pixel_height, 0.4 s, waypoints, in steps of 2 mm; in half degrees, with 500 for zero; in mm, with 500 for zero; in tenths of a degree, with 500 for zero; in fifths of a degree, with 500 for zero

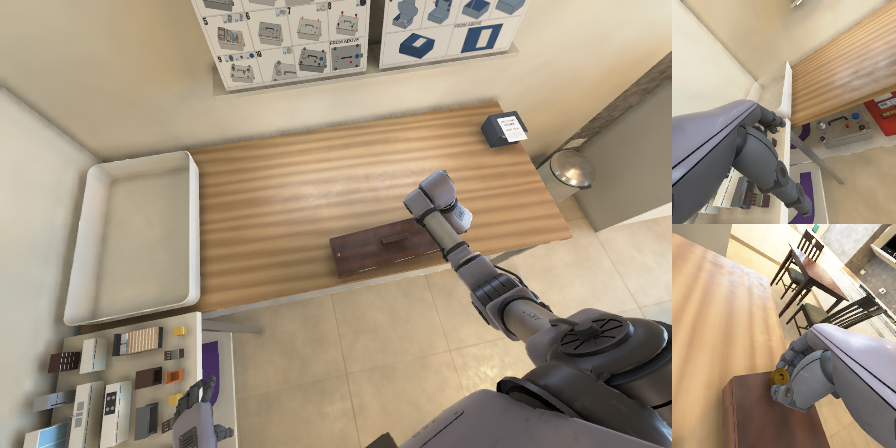R 371 841 344, -1 100 1, 91 1 -41, 18, tips 15 30 124, 22 65 125, 5 61 125, -12 43 56, -28 40 50. L -265 730 -144, -7 99 11, 51 12 -85, 96, tips 15 12 123, 26 -105 124, 5 -106 125, -16 -106 122, -40 -102 103. Base. Head -31 68. Camera 1731, 0 92 38, 100 0 0

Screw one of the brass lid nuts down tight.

R448223446499533500485t505519494i499490497m500493497r500500500l500500500 L217406500500500500500 B500500500 E501500
